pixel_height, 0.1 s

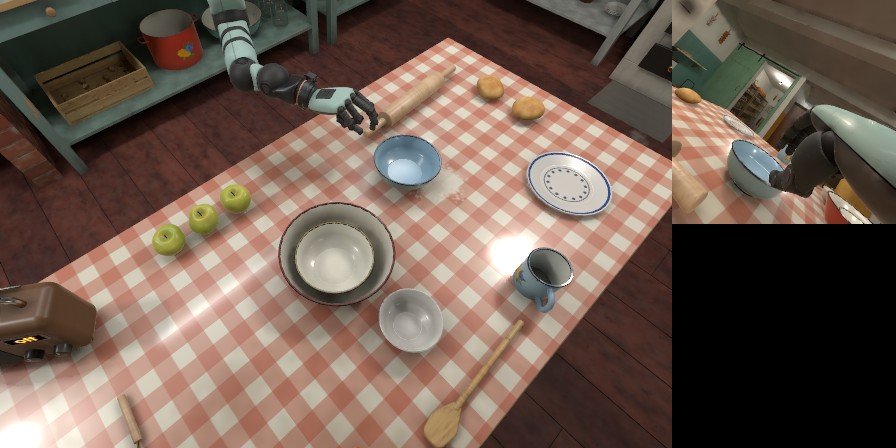R 67 607 649, 65 70 -29, 64 -71 -28, 31, tips 15 24 124, 23 70 125, 5 70 125, -11 40 66, -27 38 59. Base. Camera 717, 0 85 53, 100 0 0

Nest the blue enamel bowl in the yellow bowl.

R366127104500500499501t500500500i500500500m500500500r500500500l500500500 B500500500
